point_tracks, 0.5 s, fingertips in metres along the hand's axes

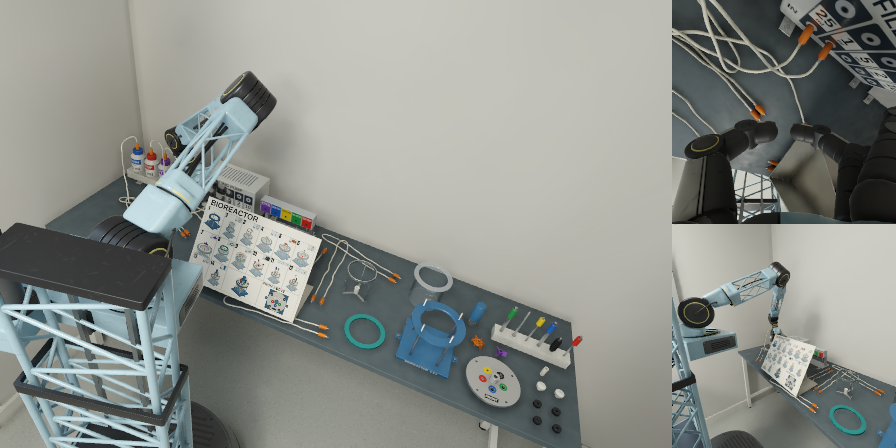R -539 -82 1693, 0 80 61, 99 -8 12, 15, tips 0 -20 158, 30 125 157, 0 18 160, -30 121 161. Base. Camera 2015, 17 -76 -62
0: (189.1, 175.0, 1.621)
1: (190.7, 202.2, 1.691)
2: (199.9, 201.4, 1.695)
3 thumb: (0.000, -0.020, 0.158)
4 index: (0.030, 0.125, 0.157)
5 middle: (0.000, 0.018, 0.160)
6 ring: (-0.030, 0.121, 0.161)
base: (0.000, 0.000, 0.000)

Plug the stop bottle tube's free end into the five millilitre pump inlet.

0: (211.2, 194.4, 1.629)
1: (208.9, 222.4, 1.686)
2: (218.2, 222.0, 1.694)
6 ring: (-0.030, 0.125, 0.157)
